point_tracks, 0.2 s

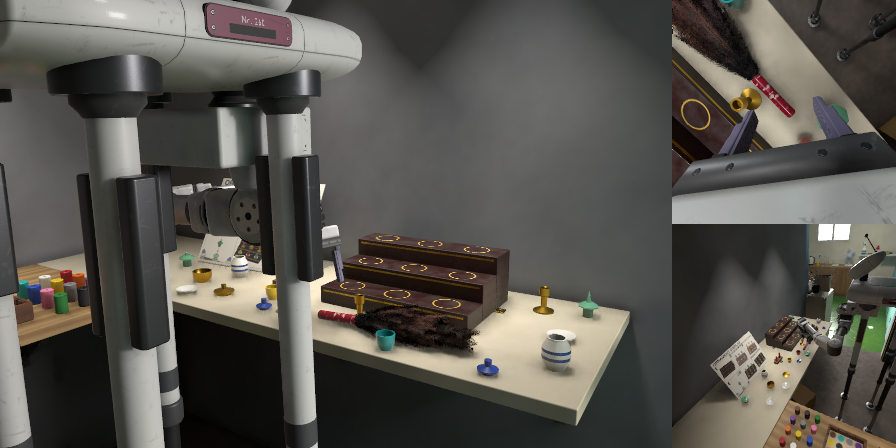R -31 131 1298, 20 98 -2, -91 18 -38, 76. Base. Camera 485, -2 -98 -20
0: (311.4, 228.9, 1.301)
1: (340.5, 275.3, 1.317)
2: (302.3, 284.2, 1.280)
base: (0.000, 0.000, 0.000)

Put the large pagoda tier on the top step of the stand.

0: (306.2, 229.1, 1.299)
1: (333.6, 276.9, 1.312)
2: (293.2, 283.8, 1.290)
